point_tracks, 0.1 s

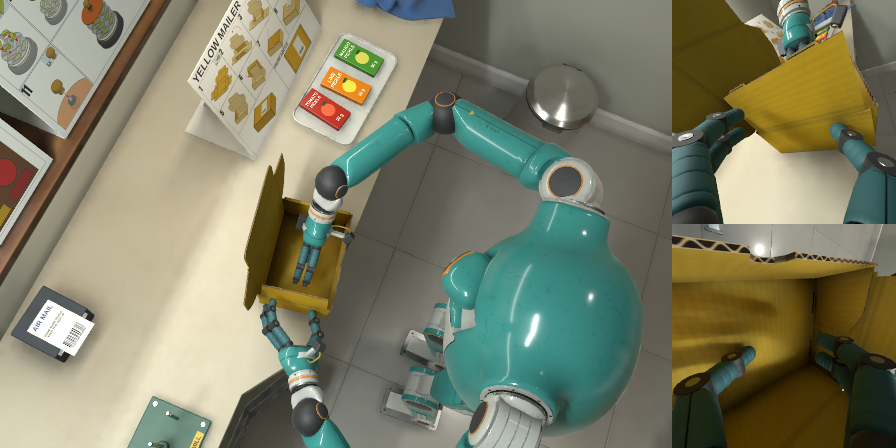R -72 99 1585, -27 79 55, -11 54 -83, 66, tips 0 -40 145, 12 43 147, -12 43 147. L -98 188 1488, -20 -81 56, 77 22 60, 94, tips 0 60 144, 12 -51 147, -12 -51 147. Base. Camera 2390, 9 -33 -94
0: (317.0, 225.0, 1.519)
1: (306.1, 255.5, 1.621)
2: (300.6, 278.0, 1.549)
3: (0.000, -0.040, 0.145)
4: (0.012, 0.043, 0.147)
5: (-0.012, 0.043, 0.147)
10: (299.1, 362.5, 1.421)
11: (310.4, 314.8, 1.522)
12: (267.1, 307.0, 1.453)
13: (0.000, 0.060, 0.144)
14: (0.012, -0.051, 0.147)
15: (-0.012, -0.051, 0.147)
base: (0.000, 0.000, 0.000)

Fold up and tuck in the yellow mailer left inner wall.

0: (317.2, 225.4, 1.534)
1: (307.6, 252.3, 1.648)
2: (300.1, 281.9, 1.552)
3: (0.000, -0.070, 0.142)
5: (-0.012, 0.042, 0.147)
10: (298.7, 361.2, 1.422)
11: (308.2, 313.1, 1.520)
12: (268.0, 306.2, 1.456)
13: (0.000, 0.051, 0.145)
14: (0.012, -0.052, 0.147)
